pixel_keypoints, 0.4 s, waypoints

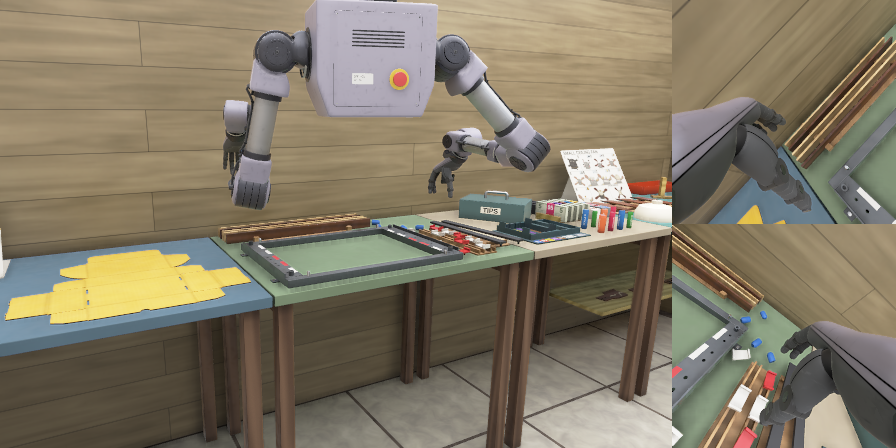R 381 -116 1817, -1 97 23, -46 -21 86, 86, tips 15 -4 124, 25 96 126, 5 97 125, -11 40 67, -27 38 60. L -308 -164 1646, 0 98 22, 21 22 -95, 96, tips 15 12 123, 26 -105 124, 5 -106 125, -16 -106 122, -40 -102 103. Base. Camera 462, 0 -98 -22

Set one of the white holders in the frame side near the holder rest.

R611436514618488519603482508t500509500i499489500m500486500r500500500l500500501 L405369500t500500500 B500500500
